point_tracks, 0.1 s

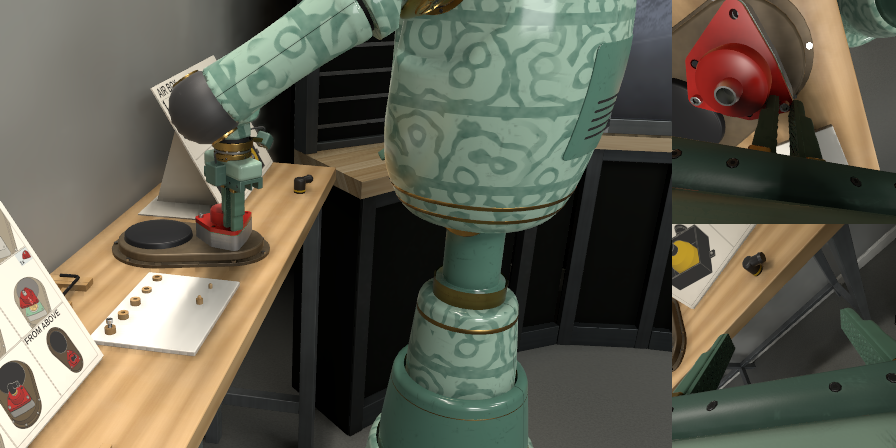R 132 -145 1661, -80 49 36, 46 9 89, 110. L -181 -4 1317, -4 93 37, 66 30 -68, 12. Base. Camera 1422, 4 -93 -37
0: (440.3, 128.8, 1.618)
1: (382.9, 152.5, 1.603)
2: (405.5, 162.4, 1.718)
10: (231.6, 155.1, 1.273)
11: (237.5, 223.5, 1.306)
12: (227.0, 218.0, 1.328)
base: (0.000, 0.000, 0.000)

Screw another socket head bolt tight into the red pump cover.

10: (231.6, 155.3, 1.273)
11: (235.4, 222.6, 1.310)
12: (228.9, 219.1, 1.324)
